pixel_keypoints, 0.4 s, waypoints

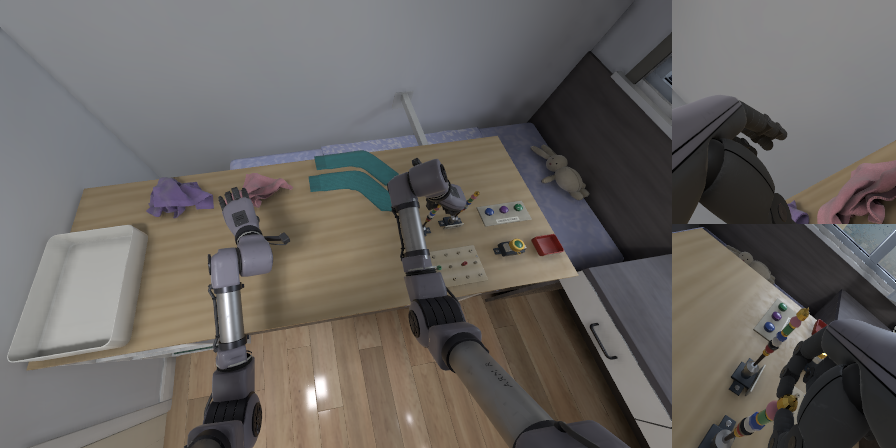R 315 -53 775, -1 43 90, 99 -15 8, 2, tips 15 33 108, 22 56 109, 5 45 63, -12 43 56, -28 41 50. L -262 -41 745, -30 -9 95, 31 93 18, 96, tips 15 12 123, 26 -105 124, 5 -106 125, -16 -106 122, -40 -102 103. Base. Camera 1673, 0 -43 -90

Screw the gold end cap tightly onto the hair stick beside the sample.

R617440499599473501603474497t502511495i499490494m500500500r500499501l500500500 L410481500418505500404450500 B500500500
